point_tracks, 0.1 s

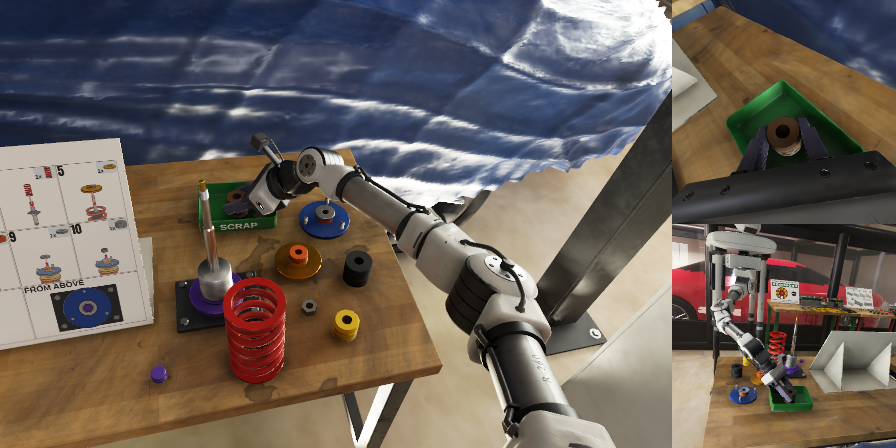R -199 -47 943, -77 22 60, 32 -67 66, 41. Camera 1446, 10 -68 -73
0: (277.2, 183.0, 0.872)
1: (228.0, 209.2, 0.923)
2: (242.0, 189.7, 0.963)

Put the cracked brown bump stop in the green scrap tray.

0: (277.1, 182.9, 0.872)
1: (225.5, 212.6, 0.917)
2: (244.2, 186.7, 0.970)
